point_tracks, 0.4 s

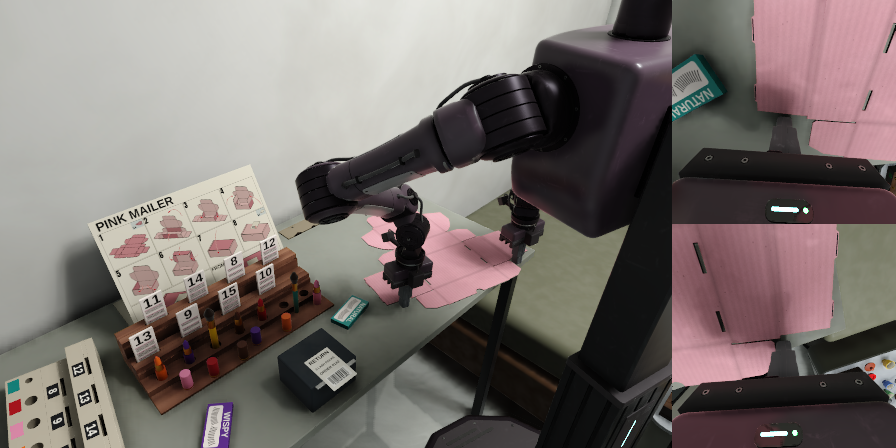R 502 97 1320, 7 82 57, 89 -31 34, 0. L 169 192 1182, -2 85 53, 90 -22 38, 0. Base. Camera 1606, -1 -84 -55
0: (522.7, 222.4, 1.251)
1: (513.1, 259.0, 1.316)
2: (518.6, 256.6, 1.323)
10: (408.0, 261.4, 1.119)
11: (406.6, 299.3, 1.186)
12: (399.8, 301.5, 1.178)
base: (0.000, 0.000, 0.000)

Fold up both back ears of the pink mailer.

0: (512.5, 220.5, 1.262)
1: (503.3, 257.1, 1.326)
2: (508.9, 254.8, 1.333)
10: (398.0, 258.5, 1.133)
11: (396.8, 295.9, 1.200)
12: (390.0, 298.1, 1.193)
